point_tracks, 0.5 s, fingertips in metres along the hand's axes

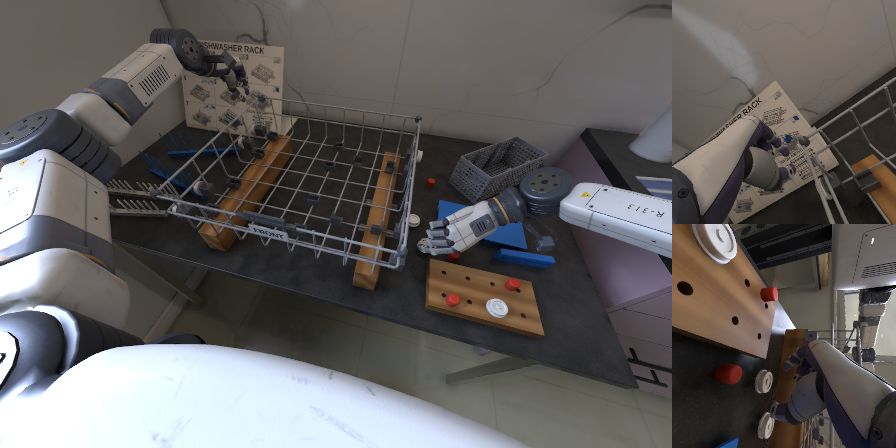R 227 35 554, -45 11 89, -71 55 -43, 33, tips 15 14 124, 15 80 125, 6 43 74, -10 40 66, -22 39 59. L -281 -398 709, 9 35 93, -26 91 -32, 5, tips 15 -32 124, 16 -61 126, 6 -44 74, -10 -40 66, -22 -39 60. Base. Camera 512, 0 -62 -79
0: (480.8, 234.2, 0.447)
1: (436.0, 231.2, 0.565)
2: (424.1, 244.1, 0.542)
3 thumb: (0.015, 0.014, 0.124)
4 index: (0.015, 0.080, 0.125)
5 middle: (0.006, 0.043, 0.074)
6 ring: (-0.010, 0.040, 0.066)
7 little: (-0.022, 0.039, 0.059)
10: (221.8, 52.1, 0.597)
11: (241.6, 95.8, 0.705)
12: (244.8, 89.8, 0.713)
13 thumb: (0.015, -0.032, 0.124)
14 index: (0.016, -0.061, 0.126)
15 middle: (0.006, -0.044, 0.074)
16 ring: (-0.010, -0.040, 0.066)
17 little: (-0.022, -0.039, 0.060)
base: (0.000, 0.000, 0.000)

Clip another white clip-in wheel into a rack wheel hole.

0: (474.5, 241.1, 0.468)
1: (432.5, 237.3, 0.585)
2: (420.9, 249.8, 0.562)
4 index: (0.015, 0.081, 0.125)
10: (221.8, 52.0, 0.597)
11: (241.5, 95.8, 0.705)
12: (244.8, 89.8, 0.713)
15 middle: (0.006, -0.044, 0.073)
17 little: (-0.021, -0.039, 0.060)
